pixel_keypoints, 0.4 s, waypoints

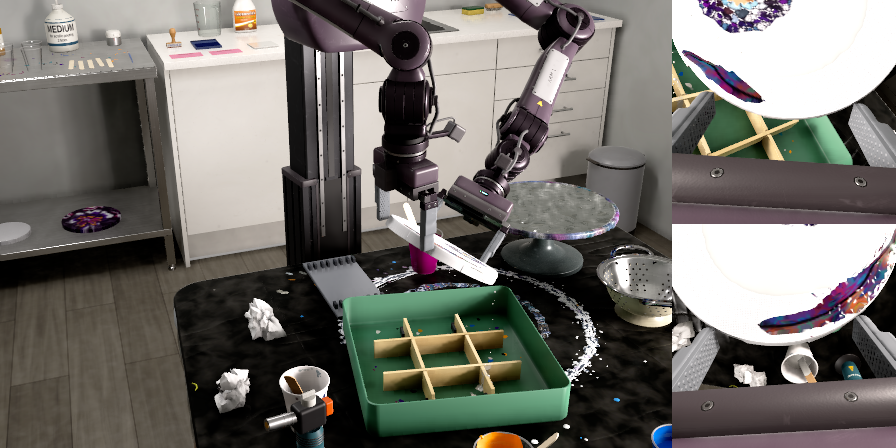R 107 4 1235, 3 88 47, 50 39 -77, 110. L 206 34 1388, -55 73 -41, -84 -48 26, 110. Base. Camera 819, -2 -91 -41

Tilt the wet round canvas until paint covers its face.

R567397508545482504594525504 L644459499581504494644553492
